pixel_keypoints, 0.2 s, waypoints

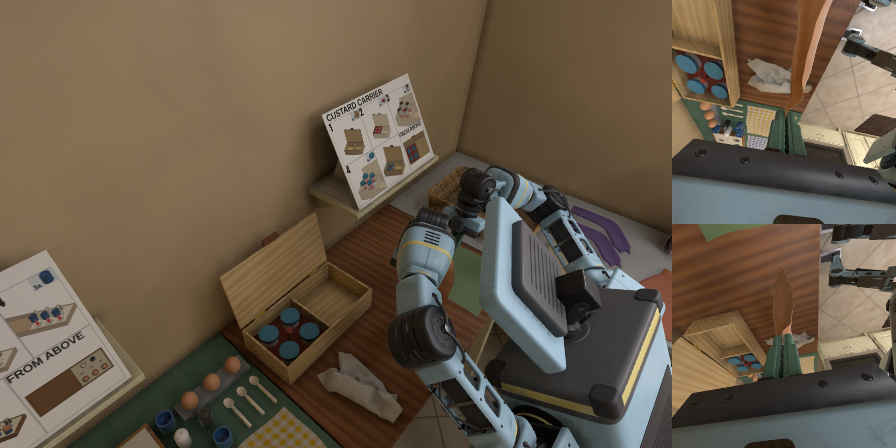R 325 78 1202, -23 88 40, 75 43 -51, 2. L 171 184 1069, -23 88 42, 75 44 -50, 2. Base. Camera 1141, 0 -76 -65

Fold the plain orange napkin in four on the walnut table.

R628482496610537496615540500 L581549500569611502564606499 B500500500
